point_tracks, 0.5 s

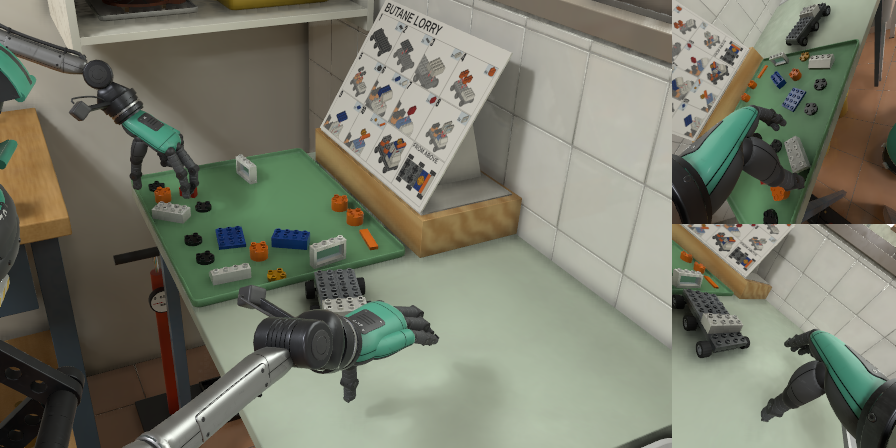R 57 173 932, 20 64 74, 68 -63 36, 96, tips 15 -12 123, 21 106 124, 4 106 125, -13 107 122, -28 104 102. L -316 -69 1330, -1 86 50, -97 -13 20, 84, tips 15 3 125, 24 -97 126, 7 -97 125, -10 -40 66, -21 -39 59. Base. Camera 674, 1 -87 -49
0: (363.0, 306.1, 0.844)
1: (348.8, 391.4, 0.911)
2: (408.9, 327.7, 0.953)
3: (0.015, -0.012, 0.123)
4: (0.021, 0.106, 0.124)
5: (0.004, 0.106, 0.125)
6: (-0.013, 0.107, 0.122)
7: (-0.028, 0.104, 0.102)
10: (154.0, 123.8, 1.270)
11: (135.1, 181.8, 1.341)
12: (188.0, 188.7, 1.320)
13: (0.015, 0.003, 0.125)
14: (0.024, -0.097, 0.126)
15: (0.007, -0.097, 0.125)
16: (-0.010, -0.040, 0.066)
17: (-0.021, -0.039, 0.059)
base: (0.000, 0.000, 0.000)

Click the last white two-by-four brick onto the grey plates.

0: (363.0, 306.3, 0.844)
1: (348.8, 391.5, 0.911)
2: (408.8, 327.8, 0.954)
10: (138.9, 129.9, 1.313)
11: (122.1, 185.2, 1.386)
12: (171.8, 193.2, 1.360)
14: (0.023, -0.097, 0.126)
15: (0.007, -0.096, 0.125)
